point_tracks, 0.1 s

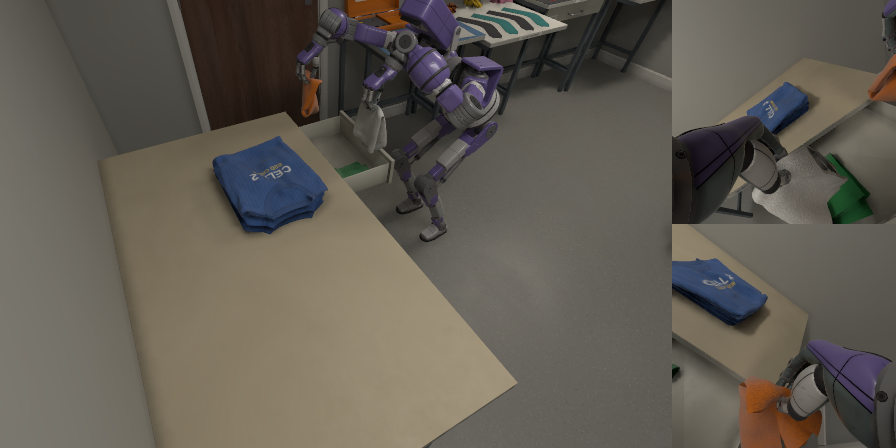R -108 -578 1544, -2 69 73, -88 34 -34, 8, tips 11 36 123, 22 59 125, 4 60 125, -13 56 122. L 127 -424 1362, -2 69 72, 88 -34 34, 4, tips 12 -41 123, 20 -59 125, 5 -60 125, -12 -55 122. Base. Camera 1697, 2 -69 -73
0: (306.8, 48.3, 1.457)
1: (311.1, 77.9, 1.549)
2: (304.8, 79.4, 1.539)
3: (0.011, 0.036, 0.123)
4: (0.022, 0.059, 0.125)
5: (0.004, 0.060, 0.125)
6: (-0.013, 0.056, 0.122)
10: (374.1, 70.0, 1.275)
11: (373.7, 102.4, 1.366)
12: (368.1, 103.9, 1.358)
13: (0.012, -0.041, 0.123)
14: (0.020, -0.059, 0.125)
15: (0.005, -0.060, 0.125)
16: (-0.012, -0.055, 0.122)
base: (0.000, 0.000, 0.000)

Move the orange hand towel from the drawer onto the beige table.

0: (306.9, 48.3, 1.456)
1: (310.3, 78.1, 1.547)
2: (305.7, 79.2, 1.540)
3: (0.017, 0.055, 0.116)
4: (0.021, 0.049, 0.121)
5: (0.004, 0.053, 0.123)
6: (-0.013, 0.054, 0.121)
10: (374.0, 70.0, 1.275)
11: (373.3, 102.5, 1.365)
12: (368.5, 103.8, 1.358)
13: (0.018, -0.058, 0.116)
14: (0.020, -0.049, 0.121)
15: (0.005, -0.054, 0.123)
16: (-0.012, -0.054, 0.122)
base: (0.003, 0.018, 0.000)
